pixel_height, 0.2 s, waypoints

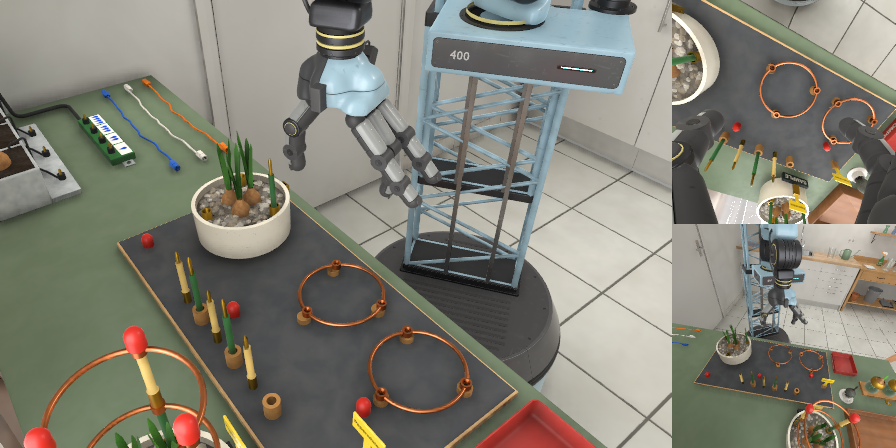R 5 443 682, 1 100 -1, 87 -1 -49, 123, tips 0 -76 177, 30 124 157, 0 70 178, -30 121 160. Camera 684, -1 62 78, 100 1 0

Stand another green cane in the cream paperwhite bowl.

R313191229499490499485t500506499i500500500m500489499r500504496
